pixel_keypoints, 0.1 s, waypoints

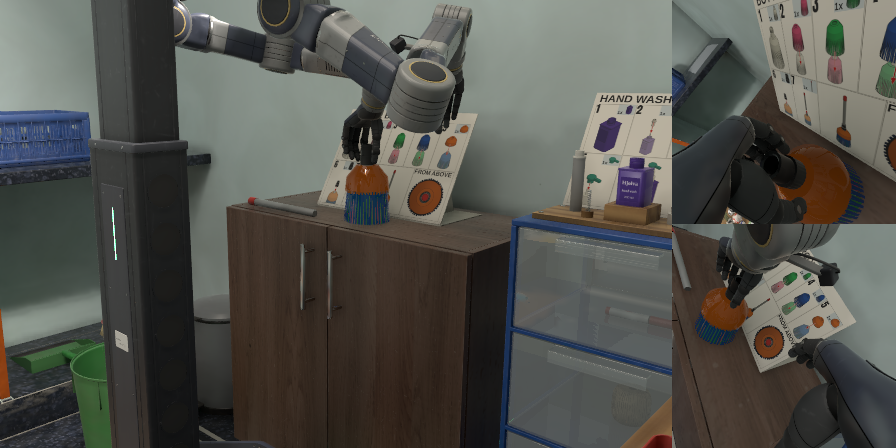R 213 -203 1427, 0 98 21, 8 -21 98, 96, tips 15 -22 118, 21 115 118, 4 116 120, -12 116 116, -28 110 98. L 79 -165 1641, 0 98 20, 39 19 -90, 52, tips 15 -13 124, 21 -81 126, 4 -80 126, -13 -81 122, -27 -84 109. Base. Camera 344, 0 -98 -21

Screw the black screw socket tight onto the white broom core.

R600271500t500500500m500500500r499501500l500502498 L531324502536399505526396500t500495500i500505500m500505500r500505500l500504500 B500500500
